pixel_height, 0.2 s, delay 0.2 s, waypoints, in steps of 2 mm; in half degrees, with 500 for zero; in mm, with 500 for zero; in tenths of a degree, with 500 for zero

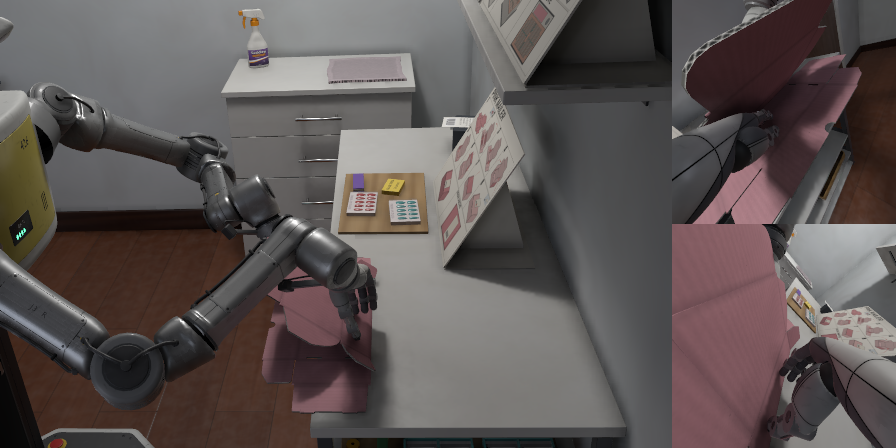R -1 818 1116, 20 98 0, 16 -3 99, 60, tips 12 13 134, 25 89 135, 6 89 135, -11 90 131. L -128 870 1248, -6 99 -10, -84 1 54, 39, tips 30 -105 101, 29 -155 105, 5 -166 109, -19 -156 105. Base. Camera 1659, -2 48 88, 100 5 0

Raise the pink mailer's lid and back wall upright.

R354321417497498502504t500500500i508509500m500500500r500500500 L291309387505501510486t500500500i500500499m499526522r500501502 B500500500
